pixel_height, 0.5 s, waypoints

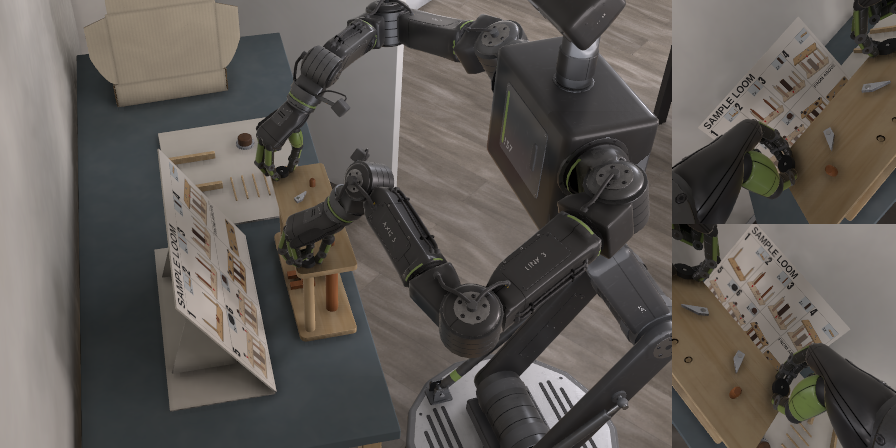R -111 1212 1467, 1 100 -1, -86 0 -52, 19, tips 16 30 124, 23 63 125, 6 63 125, -9 40 61, -21 40 55. L -55 1211 1219, 0 100 0, 100 0 -7, 18, tips 17 -30 124, 23 -63 125, 6 -64 125, -10 -40 62, -21 -40 56. Base. Camera 1410, 0 68 73, 100 0 0

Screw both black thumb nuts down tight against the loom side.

R281169199500500500485t502528489i498483494m500485494r499501496l500500497 L308257200500550500484t500474490i498513496m500513495r500500496l500499496 B500500500
